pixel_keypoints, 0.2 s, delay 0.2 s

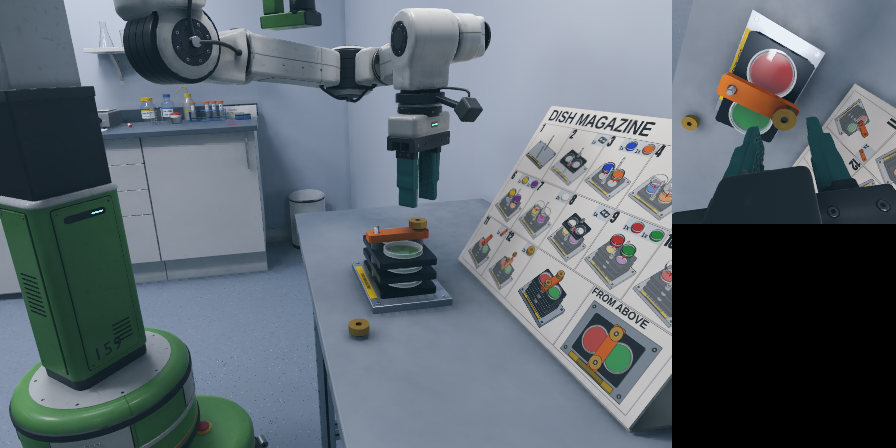R 126 -45 703, 4 95 31, 68 -26 69, 44. Base. Camera 333, -4 -95 -31

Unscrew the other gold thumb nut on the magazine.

R582360510569484510592470510 B500500500
